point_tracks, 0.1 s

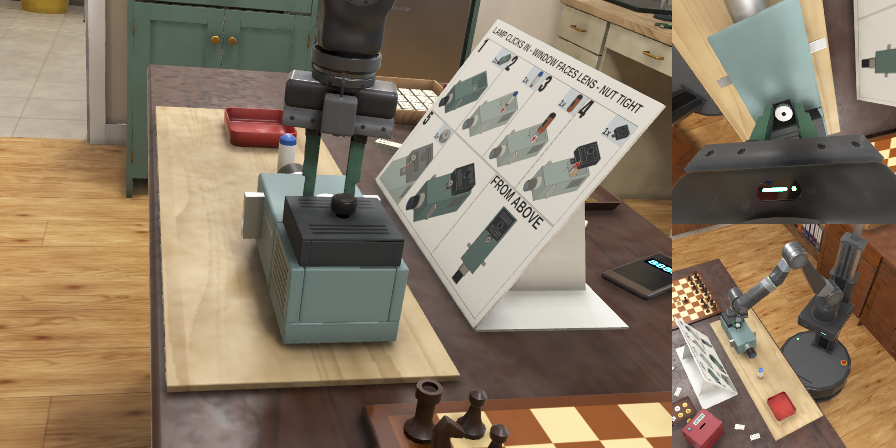R -7 -35 830, -12 90 42, 99 12 2, 31. Base. Camera 443, 12 -90 -42
0: (342.1, 80.3, 0.780)
1: (304.4, 186.9, 0.830)
2: (352.0, 192.9, 0.831)
base: (0.000, 0.000, 0.000)

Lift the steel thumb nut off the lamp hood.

0: (340.8, 84.2, 0.782)
1: (303.5, 190.6, 0.831)
2: (351.0, 196.3, 0.832)
